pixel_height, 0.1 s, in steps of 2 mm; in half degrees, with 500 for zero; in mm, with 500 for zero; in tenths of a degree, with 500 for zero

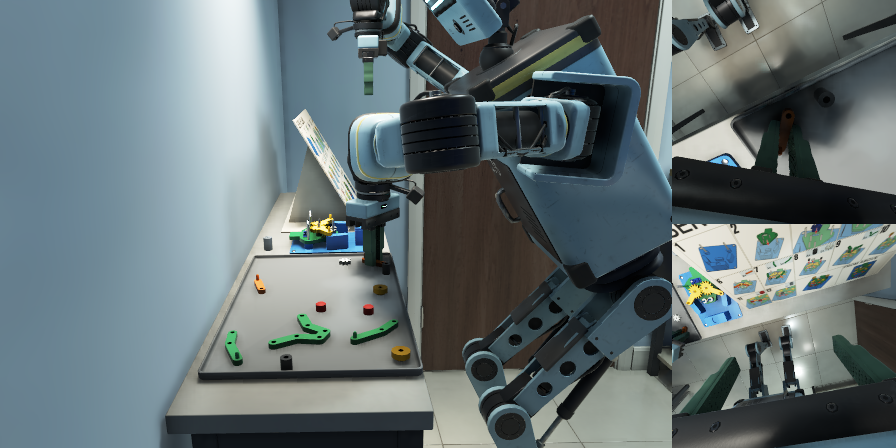R 78 36 1352, 0 100 0, 5 0 100, 110. L 64 344 988, 0 100 0, -64 0 -77, 12. Base. Camera 1181, -1 27 96, 100 3 0

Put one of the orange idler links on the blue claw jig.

R367088573 L372254422500496500488 B500500500
